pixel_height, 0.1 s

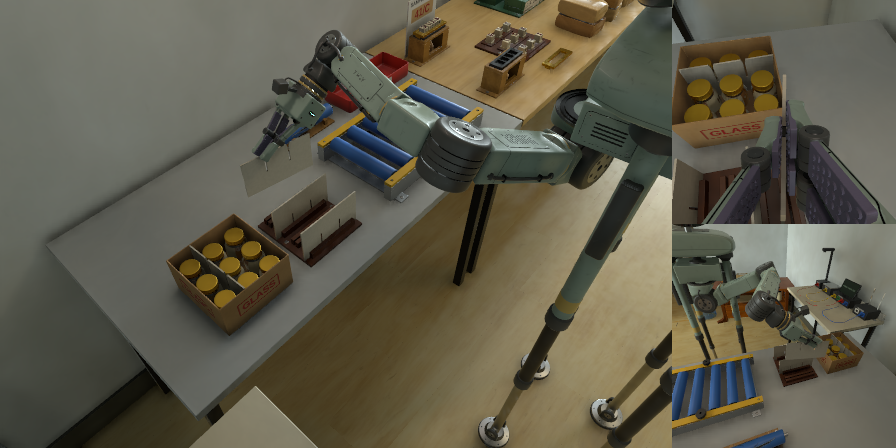R -173 665 810, -63 62 -47, -59 1 81, 2. Base. Camera 880, -3 74 67, 100 4 0

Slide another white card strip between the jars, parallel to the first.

R257156221500527499498 B500500500
